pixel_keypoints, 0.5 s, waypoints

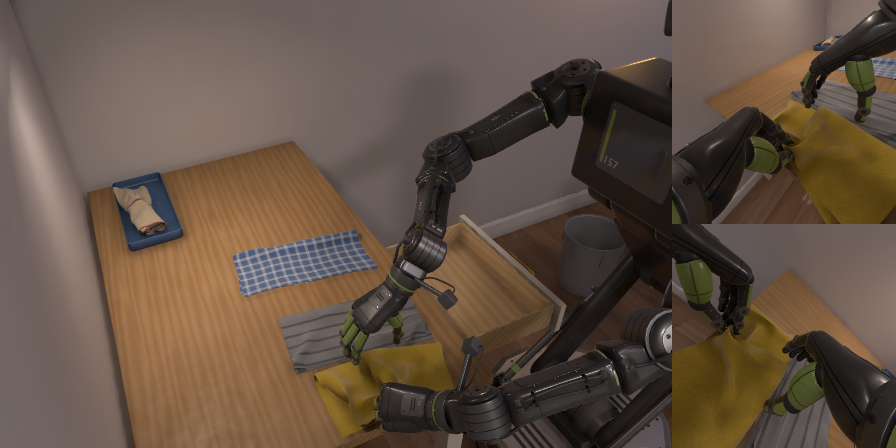R 77 241 1076, 1 79 61, -88 29 -36, 80, tips 15 -1 124, 21 94 126, 4 94 125, -12 95 122, -27 95 107. L 104 322 997, -7 40 91, 98 19 -1, 0, tips 15 -40 124, 23 -54 127, 4 -46 123, -12 -47 121, -27 -49 109. Base. Camera 1672, -4 -80 -60

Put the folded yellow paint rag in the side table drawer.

R544638520562686519519714520t500500500i500500500m500500500r500500500l500500500 L569753500562766500551763500t502484494i498513495m500501500r500499501l500500500 B500500500
